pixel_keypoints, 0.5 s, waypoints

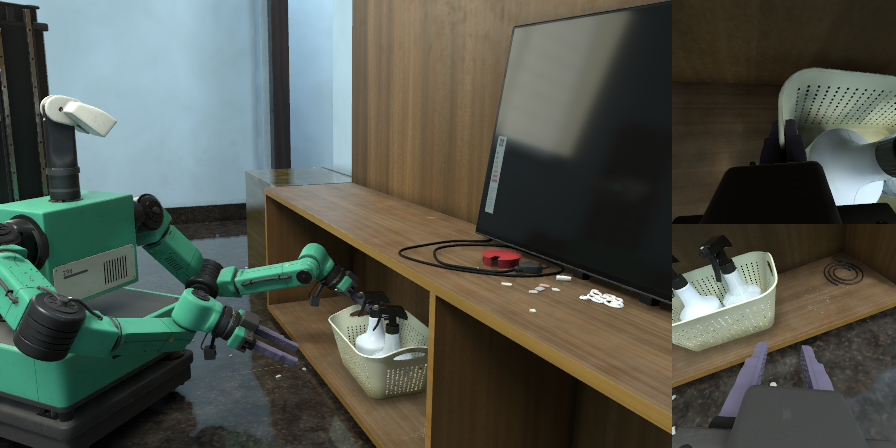R -94 274 1289, 85 45 26, 3 47 -88, 36. L 105 243 1630, 73 66 18, 31 -8 -95, 3. Camera 719, 0 -98 -21

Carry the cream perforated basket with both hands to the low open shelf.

R406657501 L506590500539634503537634498
